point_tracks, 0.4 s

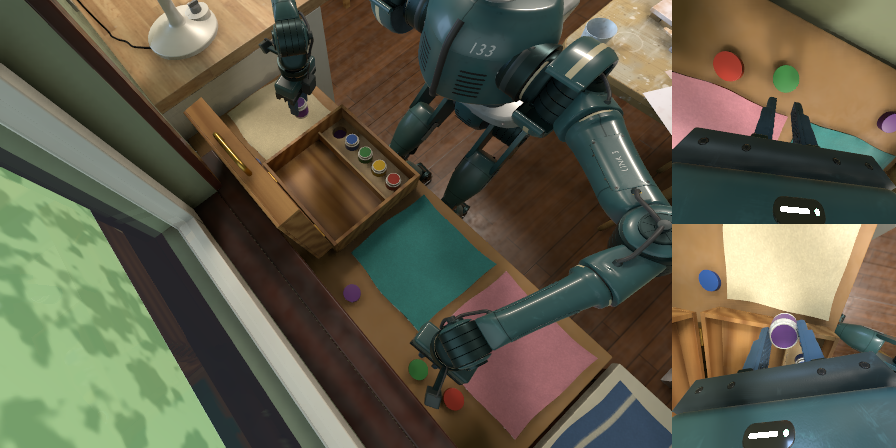R -95 -309 851, -3 28 96, 45 -86 26, 36. L 198 281 693, 0 47 89, -75 -58 30, 22. Base. Camera 829, -10 -34 -93
0: (293.8, 69.4, 0.736)
1: (292.8, 111.5, 0.844)
2: (303.2, 94.9, 0.859)
10: (446.5, 349.8, 0.587)
11: (420.9, 350.0, 0.700)
12: (437.7, 364.1, 0.687)
base: (0.000, 0.000, 0.000)

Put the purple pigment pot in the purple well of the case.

0: (319.7, 70.4, 0.729)
1: (315.6, 108.7, 0.842)
2: (327.7, 96.7, 0.850)
10: (446.5, 349.9, 0.587)
11: (421.0, 350.0, 0.700)
12: (437.7, 364.2, 0.687)
